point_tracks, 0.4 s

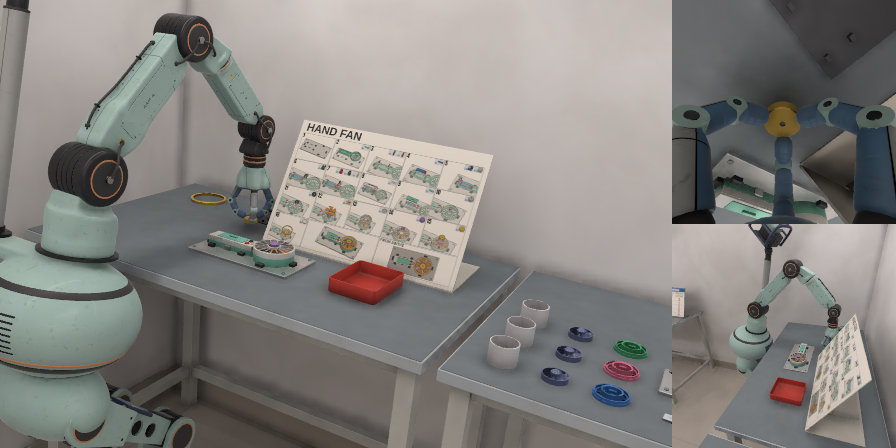R -229 -13 2002, -9 95 30, 94 18 -30, 29, tips 0 -24 133, 19 11 133, -20 11 133. Base. Camera 646, 9 -95 -30
0: (252.7, 175.1, 1.966)
1: (242.1, 216.5, 2.010)
2: (258.5, 219.8, 1.995)
3: (0.000, -0.024, 0.133)
4: (0.019, 0.011, 0.133)
5: (-0.020, 0.011, 0.133)
base: (0.000, 0.000, 0.000)

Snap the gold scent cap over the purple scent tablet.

0: (252.8, 174.4, 1.965)
1: (244.6, 216.3, 2.007)
2: (256.0, 218.6, 1.997)
3: (0.000, -0.022, 0.132)
4: (0.015, 0.009, 0.130)
5: (-0.016, 0.010, 0.131)
